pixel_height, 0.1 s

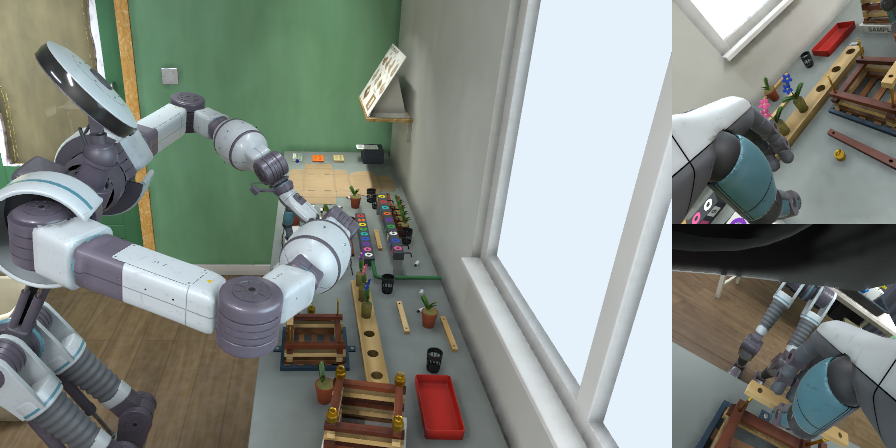R -91 819 1243, 0 100 -1, -100 0 -3, 10, tips 21 42 154, 34 72 155, 9 73 154. L -80 798 1561, 0 100 0, -92 0 39, 36, tips 22 -30 153, 34 -86 155, 9 -87 154. Base. Camera 976, 1 42 91, 100 -3 0

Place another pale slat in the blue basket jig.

R289310143501501500490t503525491i498489496m499489495 L300243178t500500500i500499500m500500500 B500500500
